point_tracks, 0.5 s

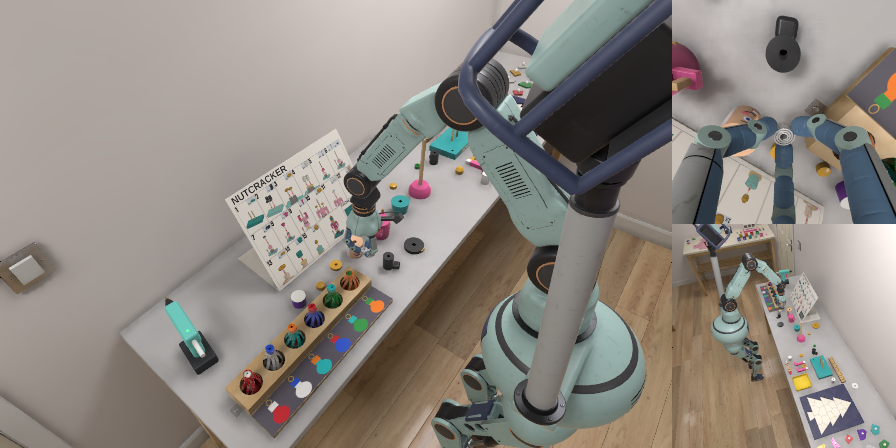R 80 69 1197, 6 71 70, -52 62 -59, 17, tips 0 -16 146, 14 8 146, -15 9 146. Base. Camera 970, -6 -71 -70
0: (363.2, 216.7, 1.114)
1: (366.9, 243.4, 1.208)
2: (360.5, 252.2, 1.186)
3: (0.000, -0.016, 0.146)
4: (0.014, 0.008, 0.146)
5: (-0.015, 0.009, 0.146)
base: (0.000, 0.000, 0.000)

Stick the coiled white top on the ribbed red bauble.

0: (334.1, 224.5, 1.005)
1: (339.4, 255.2, 1.095)
2: (334.8, 261.2, 1.082)
3: (0.000, -0.014, 0.145)
4: (0.012, 0.006, 0.145)
5: (-0.013, 0.007, 0.145)
